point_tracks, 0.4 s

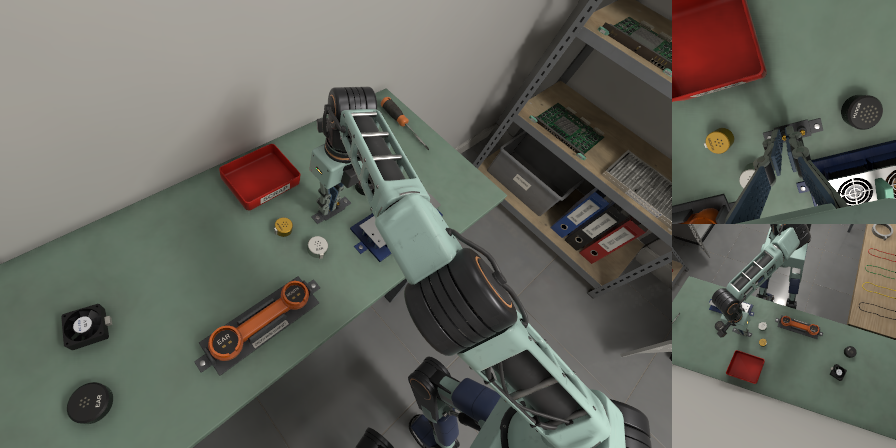R -19 -44 841, -16 51 85, 76 -48 43, 9. Base. Camera 722, 15 -52 -84
0: (335.1, 169.7, 0.739)
1: (321.7, 206.2, 0.835)
2: (331.6, 200.4, 0.847)
base: (0.000, 0.000, 0.000)

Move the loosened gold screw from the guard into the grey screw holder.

0: (335.3, 168.9, 0.737)
1: (319.5, 207.0, 0.830)
2: (334.1, 198.4, 0.848)
